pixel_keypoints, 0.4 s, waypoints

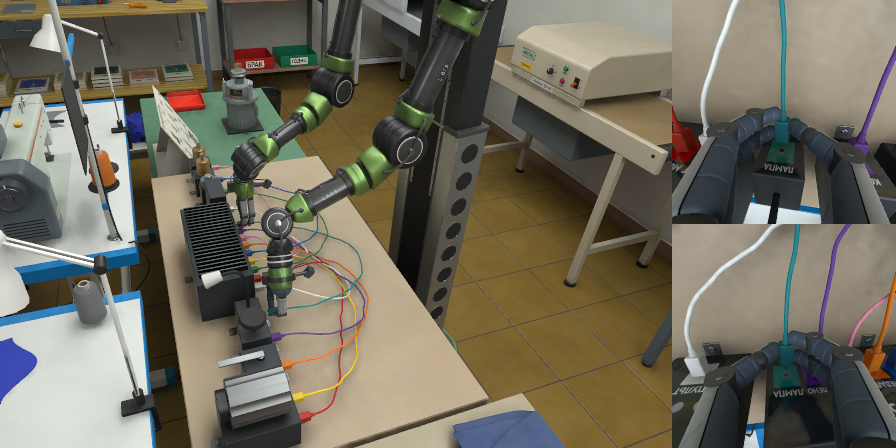R -278 -12 1565, -5 87 48, 43 46 -78, 8, tips 0 -11 145, 12 12 146, -12 15 147. L -146 211 1284, -13 75 65, 28 66 -70, 7, tips 0 12 144, 12 -11 147, -12 -14 147. Base. Camera 1768, 4 -82 -58

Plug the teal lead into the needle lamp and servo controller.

R402440497403492495405496499t500520490i500484493m500481492 L439578497436631499435622495t500481490i500516493m500517493 B500500500
